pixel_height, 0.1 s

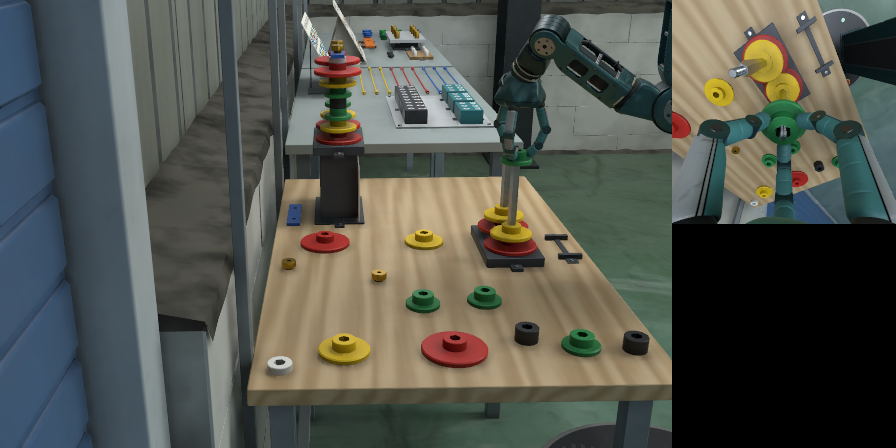R 363 416 1552, 1 100 -1, 48 -1 -88, 35, tips 0 -27 152, 21 12 152, -22 13 152. Base. Camera 650, 0 35 94, 100 1 0

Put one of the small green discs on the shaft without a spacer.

R516162207500500500485t500509497i488496495m509494496 B500500500
